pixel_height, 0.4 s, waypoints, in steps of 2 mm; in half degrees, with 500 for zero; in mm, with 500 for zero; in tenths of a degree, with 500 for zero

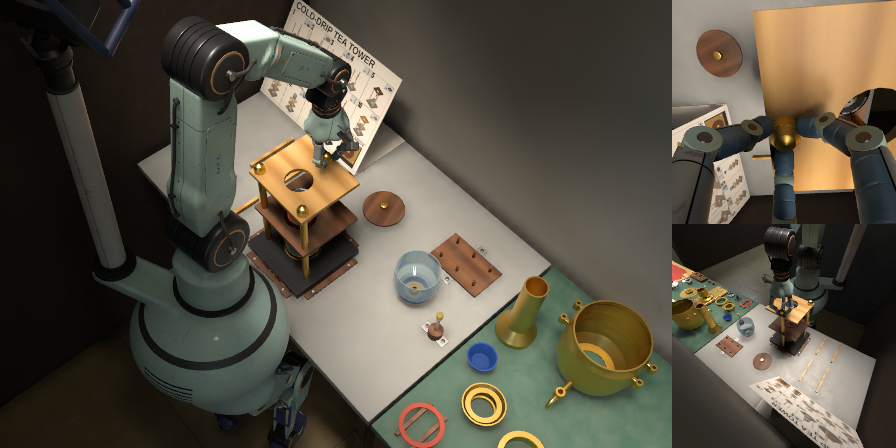R -13 1222 1006, 0 100 0, -99 0 -12, 22, tips 0 -18 147, 17 10 146, -16 10 146. Base. Camera 2256, 0 83 56, 100 -1 0

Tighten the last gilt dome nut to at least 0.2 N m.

R326155516500602500483t500515493i483491491m516490490
